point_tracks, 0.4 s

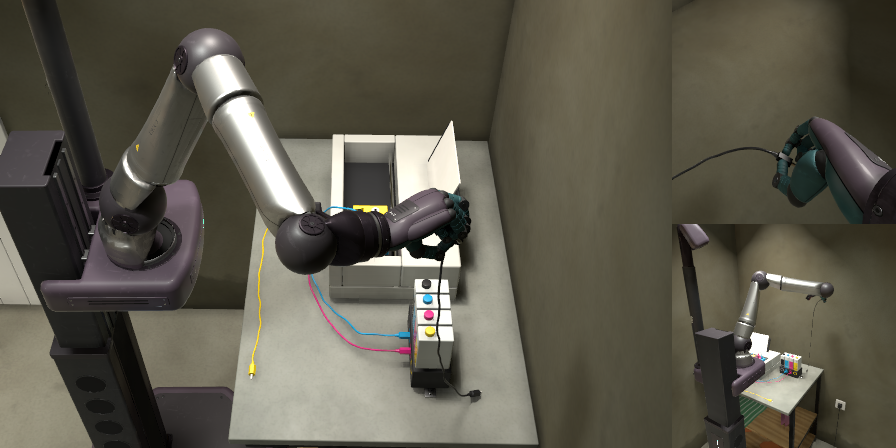R 171 22 1090, 71 46 53, 58 -81 -8, 1, tips 19 35 106, 18 57 108, 7 45 63, -10 43 55, -22 42 51. Base. Camera 1448, 0 -69 -73
0: (401.0, 197.5, 1.026)
1: (454.9, 245.5, 1.090)
2: (464.1, 233.1, 1.089)
3: (0.019, 0.035, 0.106)
4: (0.018, 0.057, 0.108)
5: (0.007, 0.045, 0.063)
6: (-0.010, 0.043, 0.055)
7: (-0.022, 0.042, 0.051)
base: (0.000, 0.000, 0.000)

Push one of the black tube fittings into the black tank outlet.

0: (392.5, 196.2, 1.028)
1: (446.5, 244.0, 1.093)
2: (455.2, 232.3, 1.091)
3: (0.020, 0.048, 0.099)
4: (0.021, 0.044, 0.099)
5: (0.007, 0.046, 0.061)
